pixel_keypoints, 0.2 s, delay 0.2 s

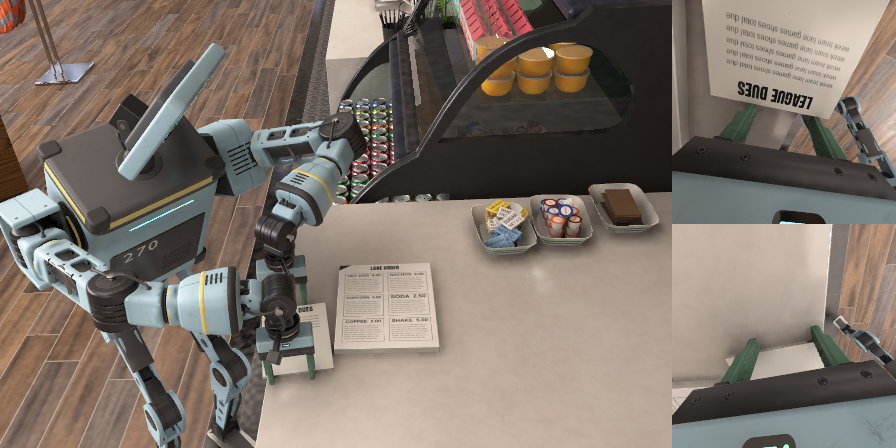R -92 313 1395, 8 83 54, -99 12 -4, 73. L -117 186 1585, 7 81 58, -99 12 -4, 72. Camera 1049, -8 -82 -56

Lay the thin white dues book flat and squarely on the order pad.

R447646499478705501431715500 L444551490432616488467610488
